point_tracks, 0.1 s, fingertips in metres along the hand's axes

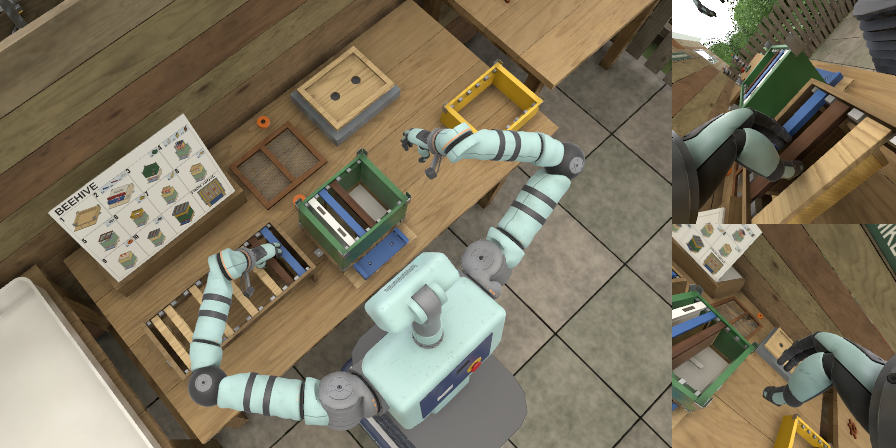R 197 -179 1501, 0 34 94, -66 -70 25, 34, tips 13 16 104, 18 62 105, 3 63 105. L -180 100 1656, 7 28 96, -74 65 -13, 29, tips 12 -18 105, 18 -60 105, 3 -60 105. Base. Camera 1740, -1 -34 -94
0: (419.7, 128.5, 1.388)
1: (421.2, 159.1, 1.494)
2: (406.0, 144.5, 1.508)
3 thumb: (0.013, 0.016, 0.104)
4 index: (0.018, 0.062, 0.105)
5 middle: (0.003, 0.063, 0.105)
10: (261.5, 248.9, 1.541)
11: (263.0, 265.1, 1.653)
12: (276.5, 253.4, 1.659)
13 thumb: (0.012, -0.018, 0.105)
14 index: (0.018, -0.060, 0.105)
15 middle: (0.003, -0.060, 0.105)
base: (0.000, 0.000, 0.000)

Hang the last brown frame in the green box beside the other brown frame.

0: (419.6, 128.5, 1.388)
1: (421.1, 159.1, 1.494)
2: (405.9, 144.4, 1.508)
10: (261.5, 248.9, 1.541)
11: (263.5, 264.7, 1.653)
12: (276.1, 253.7, 1.659)
13 thumb: (0.012, -0.022, 0.105)
14 index: (0.018, -0.059, 0.105)
15 middle: (0.003, -0.058, 0.105)
